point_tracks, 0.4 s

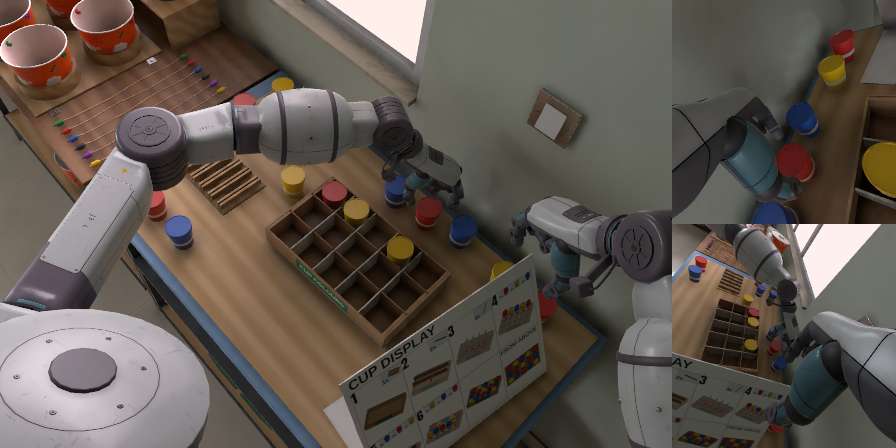R 304 58 900, -3 54 84, -37 -79 50, 48, tips 22 11 153, 22 104 155, 8 55 93. L 214 -53 1319, -2 54 84, -100 -4 0, 44, tips 21 -14 153, 22 -103 155, 9 -54 93. Camera 1169, 2 -54 -84
0: (561.4, 218.3, 0.799)
1: (546.3, 279.9, 0.883)
2: (522.3, 243.3, 0.917)
3: (0.022, 0.011, 0.153)
4: (0.022, 0.104, 0.155)
5: (0.008, 0.055, 0.093)
10: (439.4, 166.3, 1.218)
11: (416.0, 198.9, 1.319)
12: (444.6, 200.1, 1.319)
13: (0.021, -0.014, 0.153)
14: (0.022, -0.103, 0.155)
15: (0.009, -0.054, 0.093)

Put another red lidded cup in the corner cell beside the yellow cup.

4: (0.022, 0.105, 0.155)
5: (0.008, 0.055, 0.092)
10: (438.1, 171.9, 1.232)
11: (417.4, 203.9, 1.333)
12: (441.0, 204.8, 1.333)
13: (0.021, -0.020, 0.153)
14: (0.022, -0.094, 0.155)
15: (0.009, -0.055, 0.093)
